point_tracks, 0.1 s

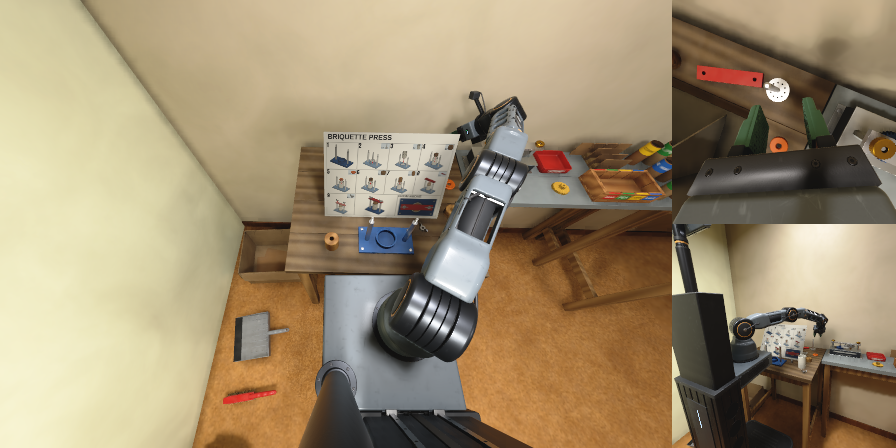R 449 -326 867, -28 -4 96, 87 -44 23, 44. Base. Head 0 62. Camera 1593, 0 -47 -88
0: (486.2, 122.1, 0.752)
1: (450.5, 137.4, 0.860)
2: (463.6, 131.2, 0.874)
base: (0.000, 0.000, 0.000)
head: (0.000, 1.080)

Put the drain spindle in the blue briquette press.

0: (482.2, 123.3, 0.749)
1: (446.6, 139.1, 0.856)
2: (459.1, 132.4, 0.872)
head: (-0.001, 1.078)
